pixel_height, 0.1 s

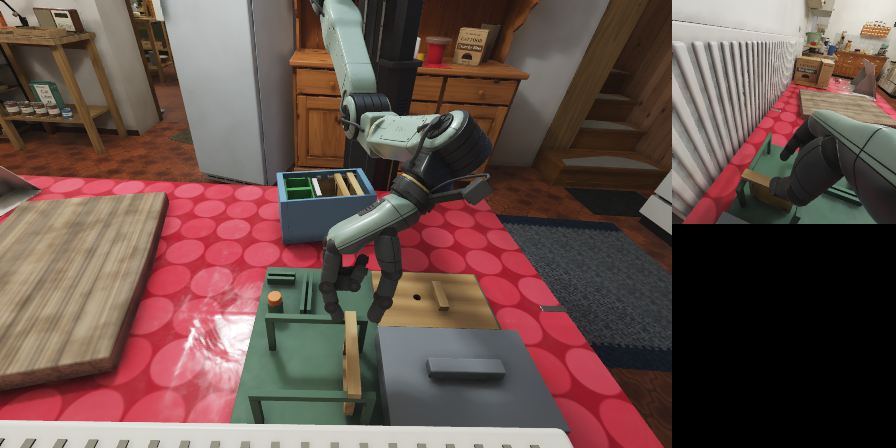R 47 349 269, 0 88 -47, -100 0 0, 17, tips 19 31 149, 21 81 150, 8 52 90, -14 48 80. Base. Camera 539, 3 60 80, 100 -5 0

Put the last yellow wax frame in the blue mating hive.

R355313181500500500501t500500500i500500500m500500500r500501500 B500500500
